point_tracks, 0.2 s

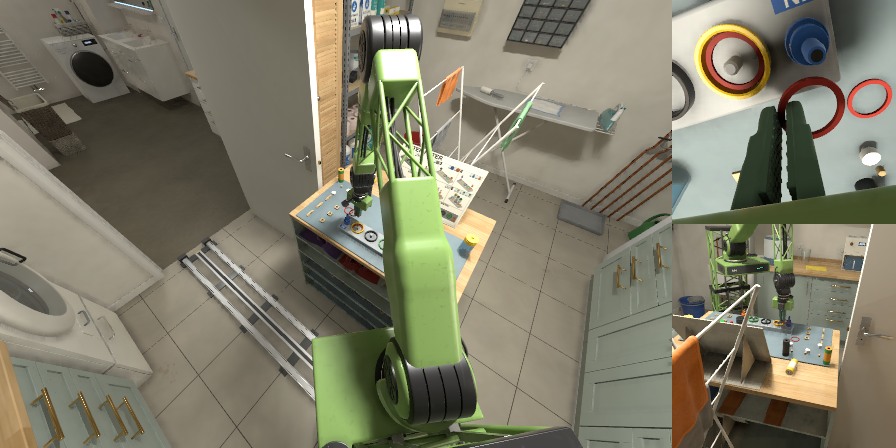R 105 -40 1133, 0 64 77, -74 -52 43, 7. Base. Head -8 50. Camera 1759, 0 -64 -77
0: (358.5, 196.9, 1.040)
1: (358.7, 216.2, 1.127)
2: (354.4, 213.4, 1.139)
base: (0.000, 0.000, 0.000)
head: (-0.139, 0.872)

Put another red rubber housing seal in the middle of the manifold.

0: (367.1, 204.7, 1.007)
1: (366.6, 224.0, 1.093)
2: (362.2, 221.2, 1.104)
head: (-0.136, 0.872)
